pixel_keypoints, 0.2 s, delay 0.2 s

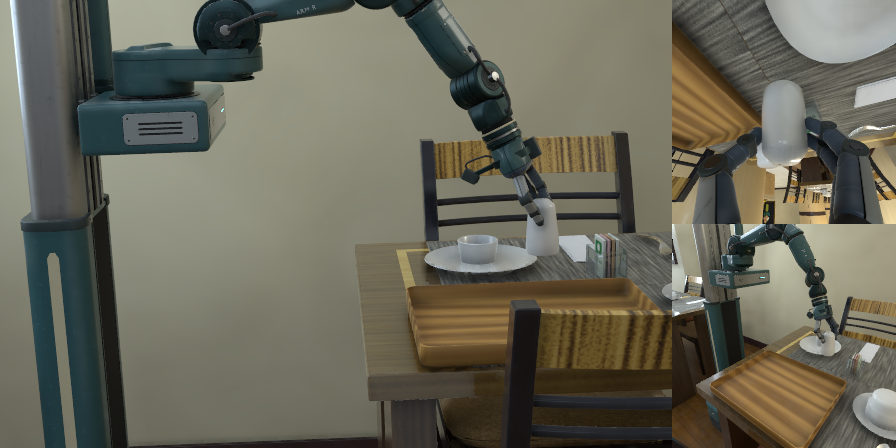R 324 -16 1722, 45 89 5, 33 -22 92, 37, tips 0 -26 122, 10 26 123, -10 25 123. Camera 495, -4 -97 -22

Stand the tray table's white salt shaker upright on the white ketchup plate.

R624377538649480540658472529t500516495i500487497m500488497
